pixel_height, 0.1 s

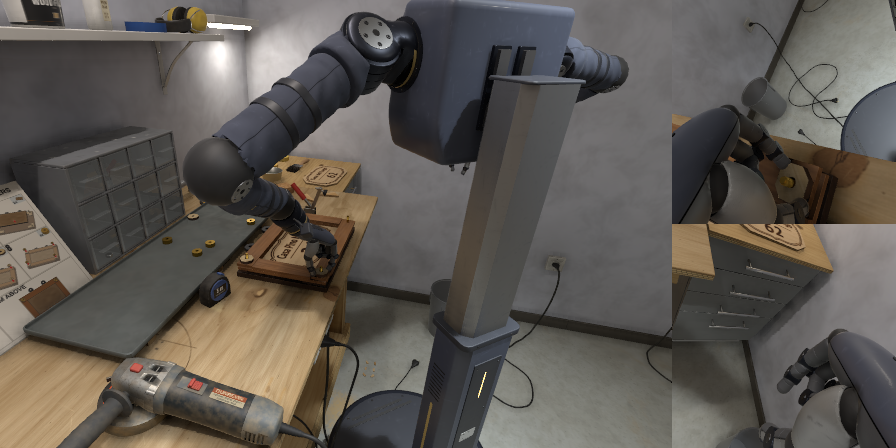R 473 423 1341, 0 100 0, -60 0 80, 18, tips 15 24 125, 15 69 126, 6 44 74, -9 40 66, -21 39 60. L -18 528 800, 0 100 -1, -85 0 -52, 18, tips 16 -25 124, 15 -69 125, 7 -45 63, -10 -42 56, -22 -41 51. Base. Camera 586, 2 45 90, 100 -4 0

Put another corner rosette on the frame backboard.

R457168163500500500501t500500500i500499500m500500500l500500499 L320268057500500500505t500504500i500496500m500501500r500500500l501501501 B500500500
